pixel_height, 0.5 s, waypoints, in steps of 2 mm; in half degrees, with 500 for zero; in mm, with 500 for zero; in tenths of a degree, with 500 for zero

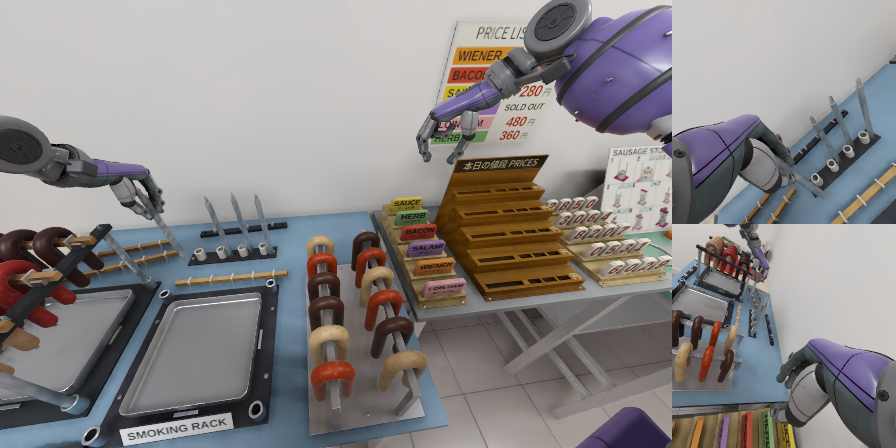R 218 194 451, 0 100 0, -92 0 39, 30, tips 15 24 124, 24 70 125, 7 69 125, -10 40 66. L -393 286 384, 0 100 6, -4 6 -100, 5, tips 15 -36 124, 24 -55 125, 7 -56 126, -10 -42 56. Base. Camera 1309, 0 64 76, 100 0 0

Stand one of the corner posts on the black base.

R439155558500500500501t500501500i500500500m500500500r500500500 L117237509500521499495t501481493i498509497m499510496r500500499 B500500500
